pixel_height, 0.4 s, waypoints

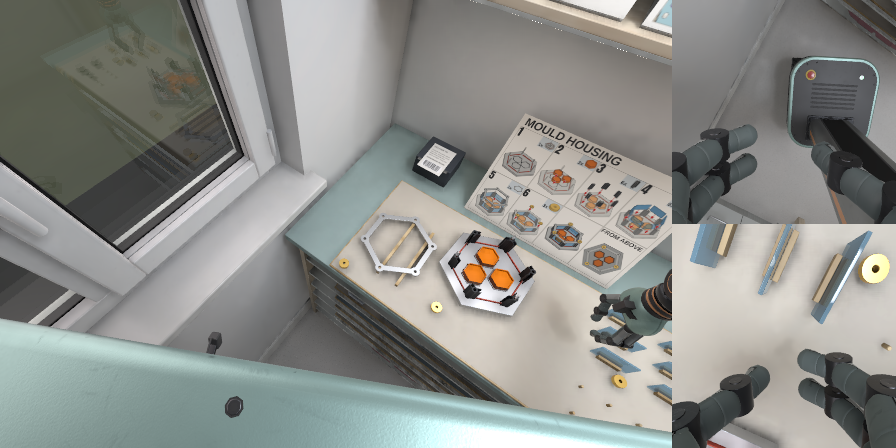R 587 727 174, -1 100 -1, -17 -1 -99, 20, tips 0 -19 146, 12 18 147, -12 18 147. L -226 719 48, 0 100 0, 99 0 -15, 38, tips 0 28 146, 12 -27 147, -12 -27 147. Base. Camera 826, 0 86 52, 100 0 0

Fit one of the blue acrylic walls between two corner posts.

R602327099500491500499t500500500i500500500m500500500 L223388107t500500500i500500500m500500500 B500500500
